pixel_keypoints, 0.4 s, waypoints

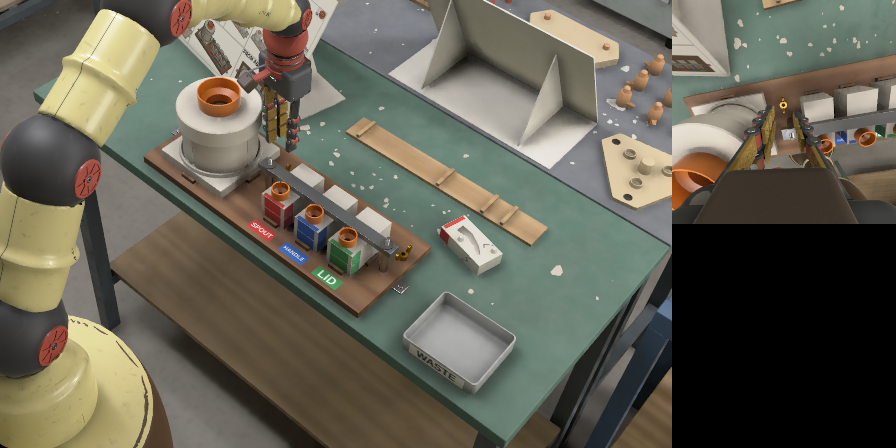R -96 -163 1752, -5 66 75, 65 59 -48, 29. Camera 1316, 6 -66 -75

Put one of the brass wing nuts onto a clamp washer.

R447343536438401533455423534
